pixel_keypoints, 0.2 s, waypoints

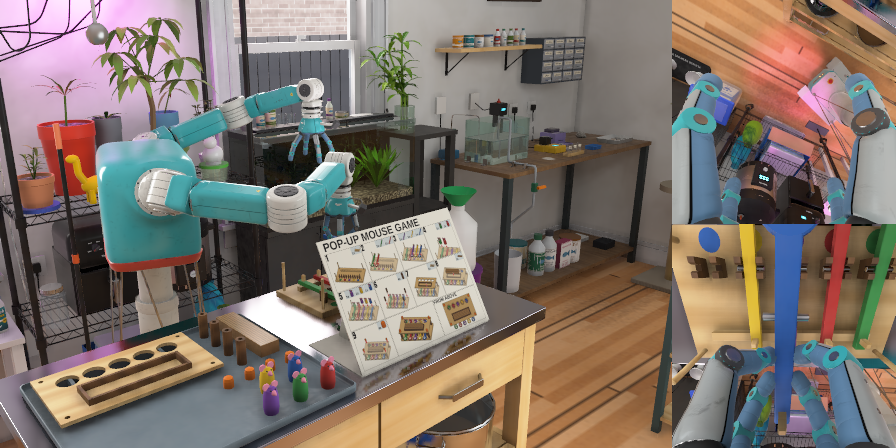R 14 43 1796, 2 96 29, -100 0 6, 19, tips 0 -16 122, 17 0 122, 0 16 122, -18 0 122. L -78 -223 2097, 2 96 29, 35 27 -90, 126, tips 0 73 123, 73 0 123, 0 -73 123, -73 0 123. Base. Camera 1625, -2 -96 -29

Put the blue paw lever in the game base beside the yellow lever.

R503460500508521500499521500t500513493i484500492m498481490r514500494 L474342500
